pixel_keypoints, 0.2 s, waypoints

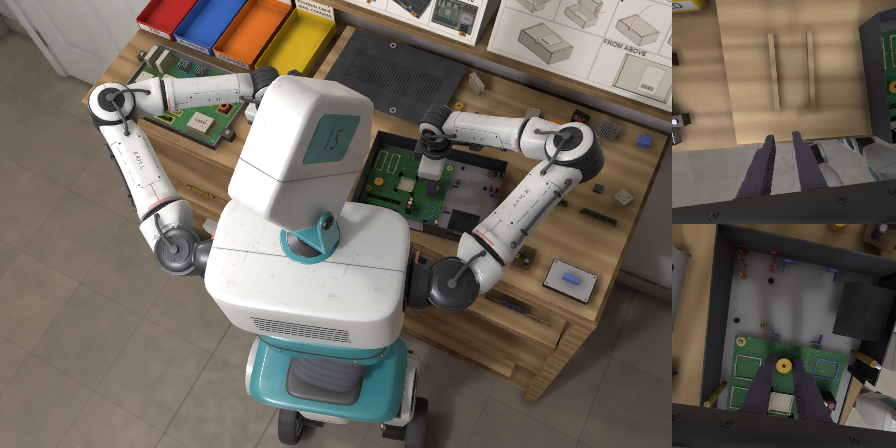R 231 -90 1597, 10 44 89, -30 87 -40, 27. L -116 -166 1597, 10 44 89, 90 33 -27, 26. Base. Camera 1448, -10 -44 -89

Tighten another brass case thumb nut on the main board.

R598401500594427502598457498 L442351500 B500500500
